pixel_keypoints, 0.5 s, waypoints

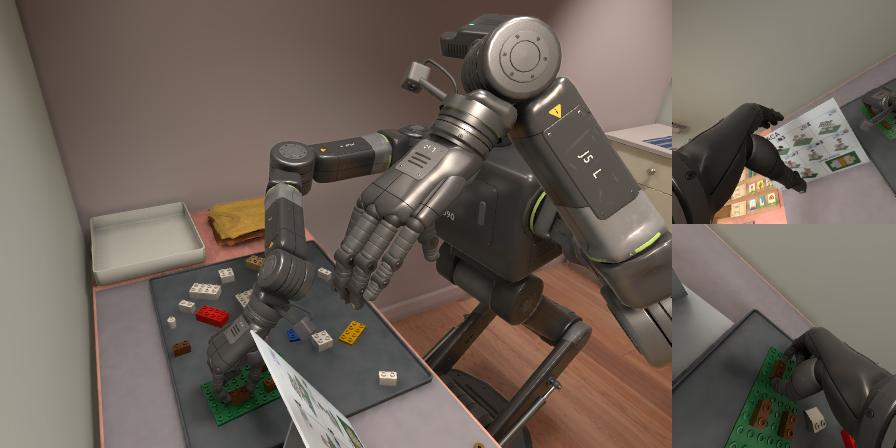R -167 284 753, -3 87 49, -85 23 -47, 15, tips 15 25 124, 16 66 125, 6 45 63, -10 42 56, -22 41 51. L 56 45 459, -3 87 48, 84 -24 48, 96, tips 15 12 123, 21 -106 124, 4 -106 125, -13 -107 122, -28 -104 102. Base. Camera 656, 2 -88 -48

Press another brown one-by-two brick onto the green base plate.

R397674507407748502397756511t502517495i502484495m500500500r499500500l501499501 L562399501593539501506587501 B500500500
